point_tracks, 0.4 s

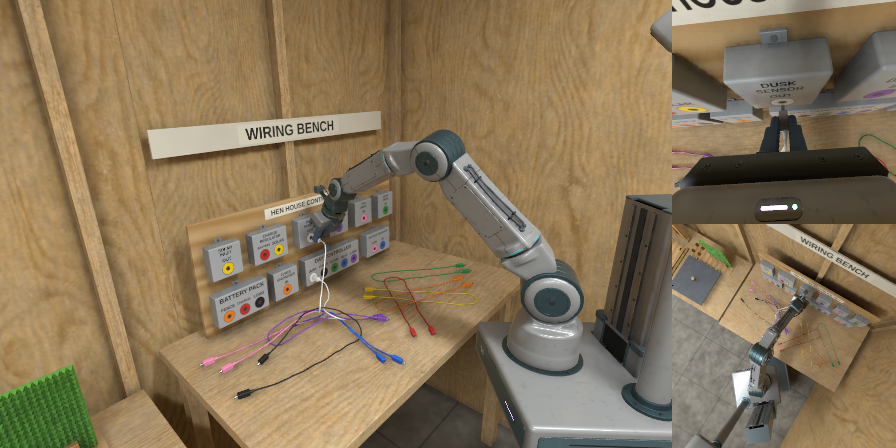R -62 46 1265, -37 67 64, 70 -25 66, 12. Base. Camera 658, -5 -95 -31
0: (329.4, 212.1, 1.188)
1: (313.4, 237.9, 1.255)
2: (320.3, 235.3, 1.276)
base: (0.000, 0.000, 0.000)

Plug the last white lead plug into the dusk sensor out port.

0: (327.2, 211.5, 1.196)
1: (312.5, 236.5, 1.266)
2: (316.8, 234.9, 1.280)
